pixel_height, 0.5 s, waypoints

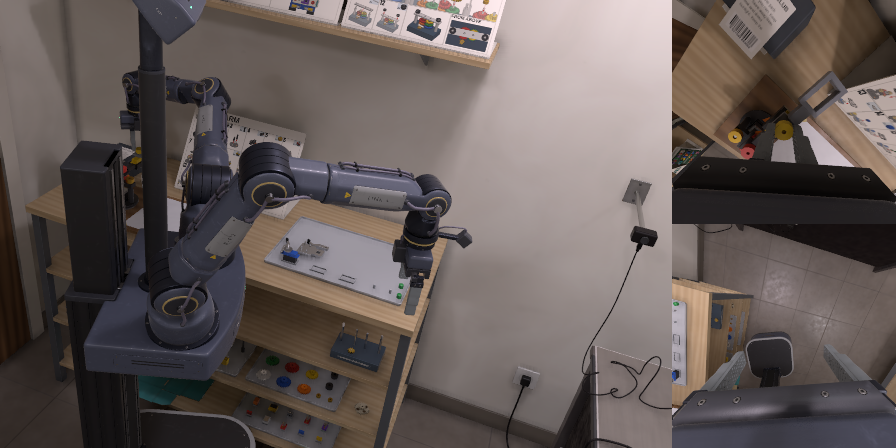R 247 776 1032, 0 100 0, 1 0 -100, 110. L -533 954 1902, 0 100 0, 94 0 34, 24. Base. Camera 1136, 7 52 85, 99 -13 0

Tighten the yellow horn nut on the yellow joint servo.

R406290359500500500500 L138146181500544500489 B500500500
